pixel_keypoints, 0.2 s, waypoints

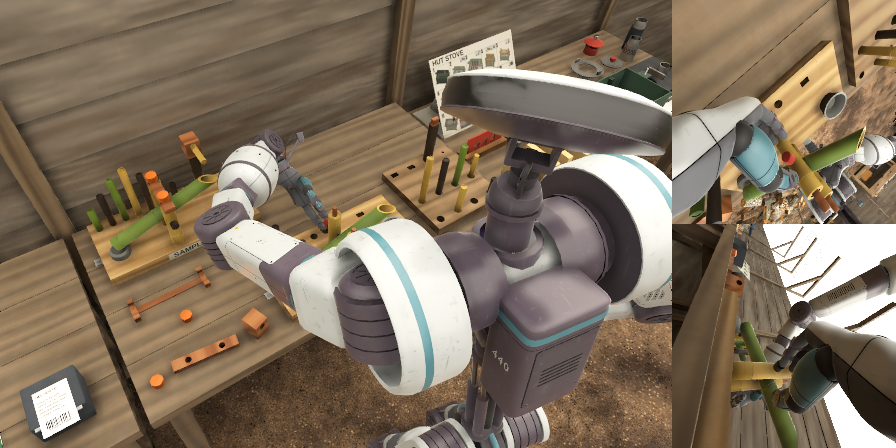R 103 103 1346, -55 -65 53, -71 4 -70, 44, tips 22 26 153, 30 90 154, 6 91 155. L -37 -27 1437, 56 63 -54, -20 -52 -83, 60, tips 21 -18 153, 30 -98 154, 6 -98 154. Base. Camera 1985, 1 -65 -76

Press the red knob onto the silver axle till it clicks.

R566605500547554502529558498t500500500i500500500m500500500 L459440489478465486485491491t500500500i500500500m500500500
